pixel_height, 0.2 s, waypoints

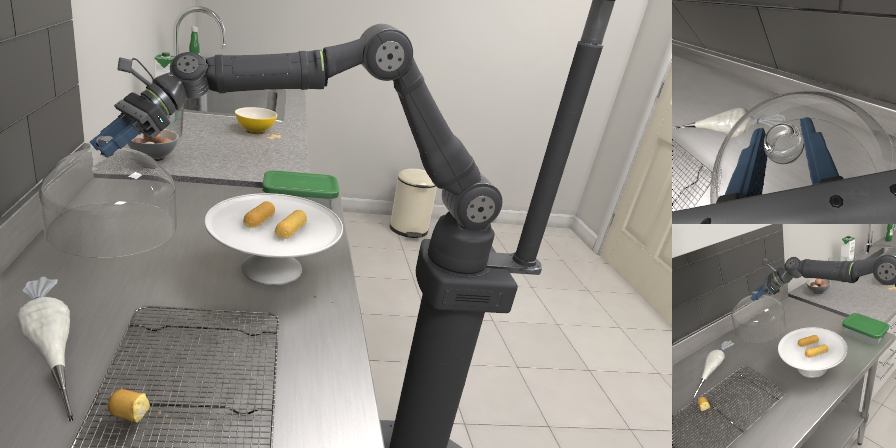R -403 372 991, -60 55 -58, -69 0 72, 34. Camera 613, 5 44 90, 99 -11 0

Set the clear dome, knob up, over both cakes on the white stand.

R114125283499500501490
